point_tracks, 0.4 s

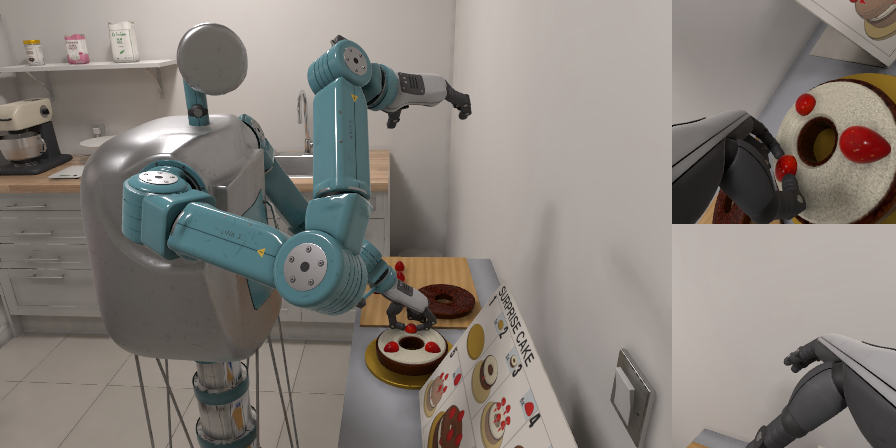R 152 -183 876, 25 29 92, 96 -17 -20, 96, tips 15 -12 123, 21 106 124, 4 106 125. L 174 245 1199, 9 83 54, -99 0 17, 13, tips 17 -27 107, 17 -66 108, 6 -45 64. Base. Camera 716, -4 -93 -37
0: (418.1, 75.1, 0.765)
1: (391.1, 121.9, 0.888)
2: (459.9, 107.1, 0.864)
3: (0.015, -0.012, 0.123)
4: (0.021, 0.106, 0.124)
5: (0.004, 0.106, 0.125)
10: (409.7, 289.4, 1.134)
11: (403.2, 329.0, 1.202)
12: (417.5, 329.5, 1.196)
13: (0.017, -0.027, 0.107)
14: (0.017, -0.066, 0.108)
15: (0.006, -0.045, 0.064)
base: (0.000, 0.000, 0.000)

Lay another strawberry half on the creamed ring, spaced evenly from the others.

0: (418.1, 75.1, 0.765)
1: (391.1, 121.9, 0.888)
2: (460.0, 107.1, 0.864)
10: (408.4, 279.9, 1.135)
11: (401.2, 319.8, 1.204)
12: (417.7, 320.7, 1.196)
13: (0.016, -0.023, 0.107)
14: (0.016, -0.070, 0.107)
15: (0.007, -0.044, 0.067)
